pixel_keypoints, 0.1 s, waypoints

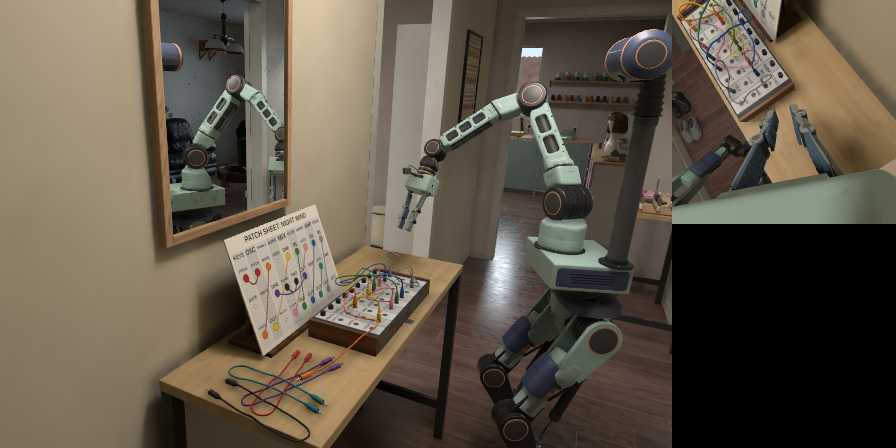R 243 -1 1655, -38 92 -6, -67 -23 71, 24. Base. Camera 1450, 3 -96 -28

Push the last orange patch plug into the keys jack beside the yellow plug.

R581451500573500500563496500 B508521500
